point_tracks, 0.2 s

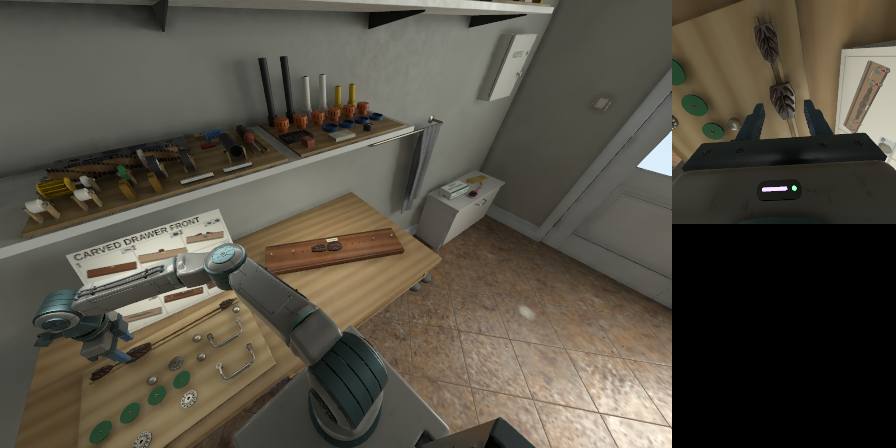R -607 358 648, 0 75 66, -47 -59 66, 54. Base. Camera 766, 0 -75 -67
0: (95.6, 328.6, 0.569)
1: (123.1, 359.3, 0.624)
2: (127.1, 335.0, 0.673)
base: (0.000, 0.000, 0.000)

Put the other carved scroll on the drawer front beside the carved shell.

0: (101.6, 332.2, 0.581)
1: (128.1, 362.0, 0.636)
2: (131.7, 337.9, 0.685)
